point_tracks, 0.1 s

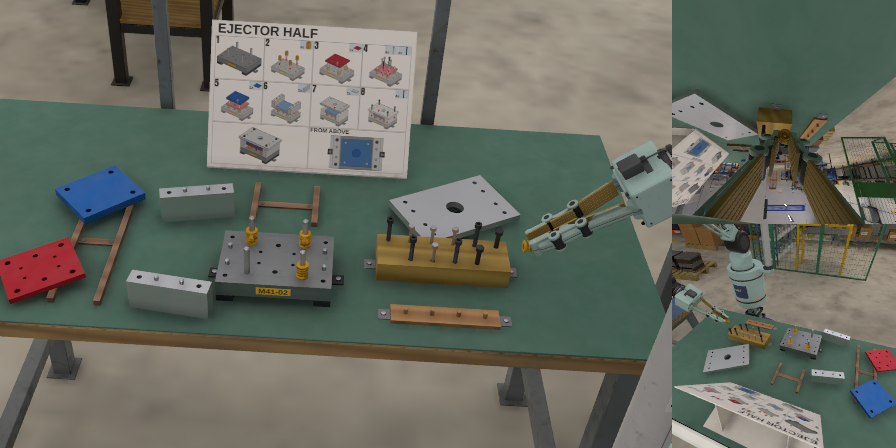R 366 25 1545, -84 47 29, 2 55 -83, 19. Base. Camera 1069, 5 -78 -63
0: (604.5, 205.3, 1.510)
1: (539.4, 231.2, 1.561)
2: (544.1, 243.6, 1.529)
base: (0.000, 0.000, 0.000)

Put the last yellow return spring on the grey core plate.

0: (593.2, 183.4, 1.502)
1: (531.6, 219.7, 1.533)
2: (538.1, 228.0, 1.508)
